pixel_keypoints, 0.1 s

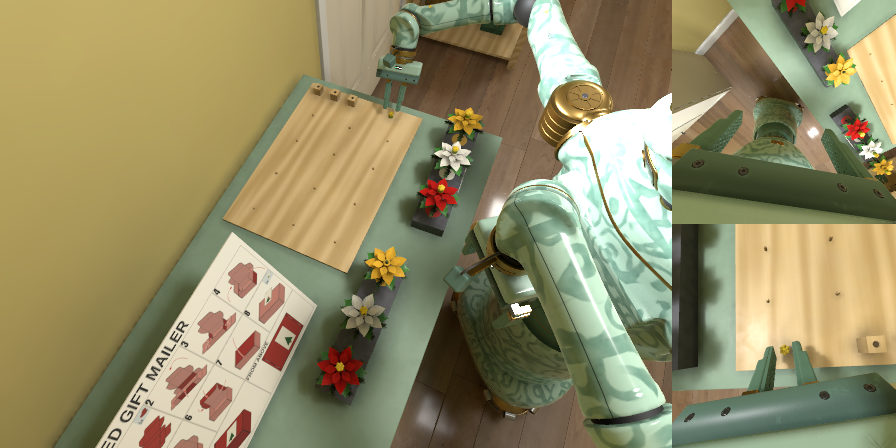R 156 -329 1179, -12 82 57, -95 -25 17, 24. L 226 91 645, 4 45 89, -24 -86 45, 110. Base. Camera 1696, -4 -45 -89

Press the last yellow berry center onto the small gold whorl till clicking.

R563263508561331507546326507 L673542500 B500500500
